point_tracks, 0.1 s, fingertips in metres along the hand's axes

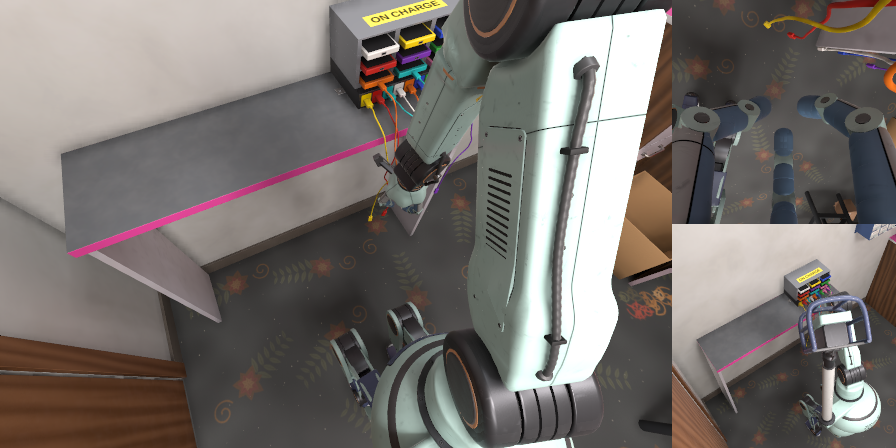R 165 -59 785, 5 24 97, 97 -26 2, 26, tips 0 -21 147, 18 11 147, -18 10 147. Base. Head -25 62. Camera 1389, 0 -47 -88
0: (407.3, 183.4, 0.669)
1: (390.1, 202.5, 0.785)
2: (407.3, 197.9, 0.786)
3 thumb: (0.000, -0.021, 0.147)
4 index: (0.018, 0.011, 0.147)
5 middle: (-0.018, 0.010, 0.147)
base: (0.000, 0.000, 0.000)
head: (-0.436, 1.081)

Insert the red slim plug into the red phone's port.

0: (395.6, 192.1, 0.705)
1: (386.2, 210.4, 0.821)
2: (400.5, 201.2, 0.820)
head: (-0.434, 1.079)
